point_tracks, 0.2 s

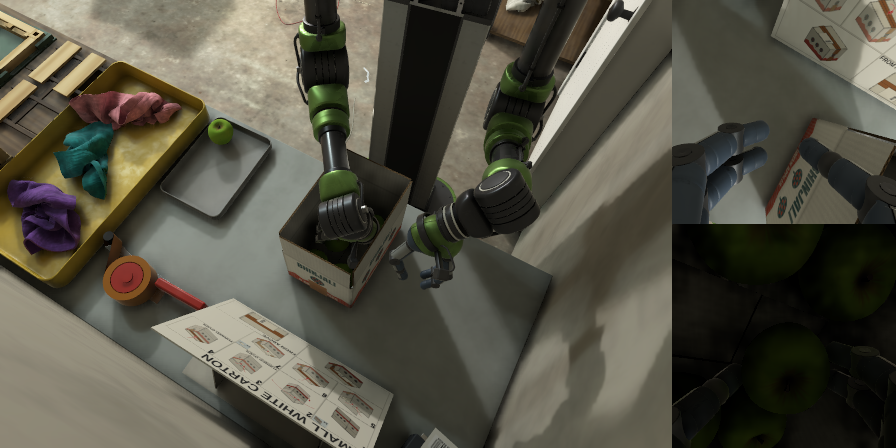R 7 29 1097, -33 17 93, -94 -9 -31, 59, tips 0 -38 145, 12 39 147, -12 37 147. L 144 94 854, -17 63 76, -98 -19 -6, 23, tips 0 21 145, 12 -20 147, -12 -20 147. Base. Camera 1062, -1 -44 -90
0: (356.7, 227.3, 0.985)
1: (353.6, 236.8, 1.109)
2: (321.6, 233.9, 1.084)
3: (0.000, -0.038, 0.145)
4: (0.012, 0.039, 0.147)
5: (-0.012, 0.037, 0.147)
10: (435.8, 234.3, 0.763)
11: (402.5, 272.5, 0.853)
12: (425.5, 276.9, 0.855)
13: (0.000, 0.021, 0.145)
14: (0.012, -0.020, 0.147)
15: (-0.012, -0.020, 0.147)
base: (0.000, 0.000, 0.000)

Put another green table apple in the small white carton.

0: (356.9, 228.0, 0.987)
1: (354.3, 237.3, 1.111)
2: (321.1, 234.4, 1.085)
3: (0.000, -0.040, 0.145)
4: (0.012, 0.041, 0.147)
5: (-0.012, 0.039, 0.147)
10: (435.7, 234.2, 0.763)
11: (402.3, 272.4, 0.853)
12: (425.4, 276.8, 0.855)
14: (0.012, -0.019, 0.146)
